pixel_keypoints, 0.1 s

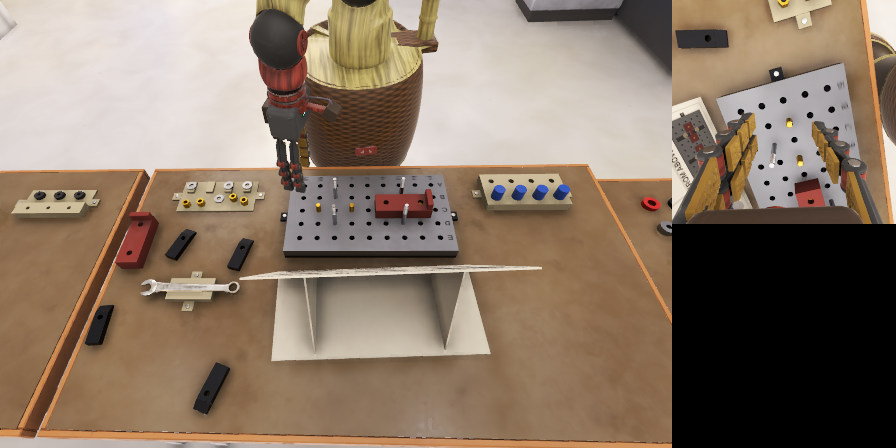R -77 -112 755, 3 59 81, 25 -79 56, 61. Base. Camera 709, -4 -59 -81

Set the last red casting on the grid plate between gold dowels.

R456351500457440500468400500 B495459467
